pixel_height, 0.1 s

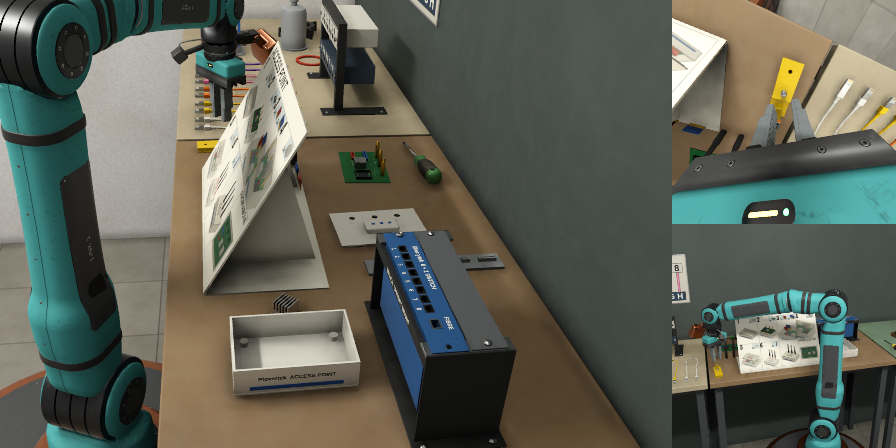R -209 579 1412, 0 100 0, -68 0 74, 22. Base. Camera 660, 2 51 86, 100 -5 0

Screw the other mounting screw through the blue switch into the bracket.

R221117070 B500500500
